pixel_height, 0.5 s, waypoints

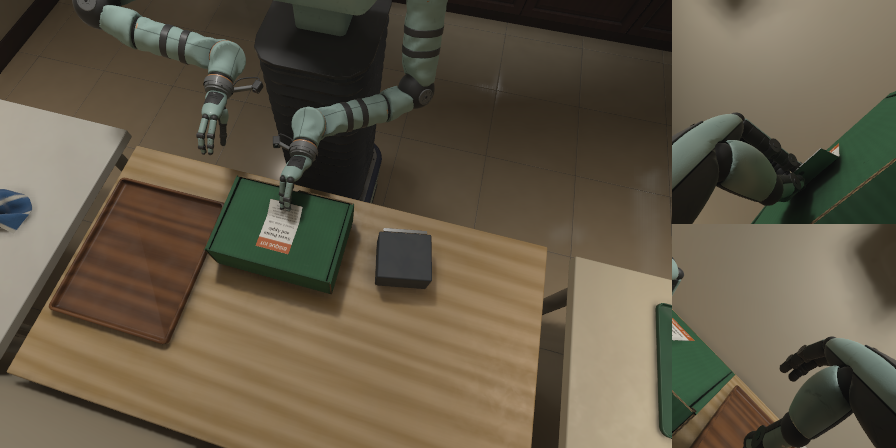R -284 728 506, -12 75 -66, -13 -67 -73, 66, tips 13 0 105, 18 79 105, 3 79 105. L -127 781 379, -18 64 -75, 10 77 63, 0, tips 13 -30 104, 20 -39 105, 5 -41 104. Base. Camera 903, -2 92 39, 100 2 0

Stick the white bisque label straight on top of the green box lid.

R215144175500499500501t501501500i500500500m500501500 L285205121500501500505t500505500i500493501m501493500 B500500500
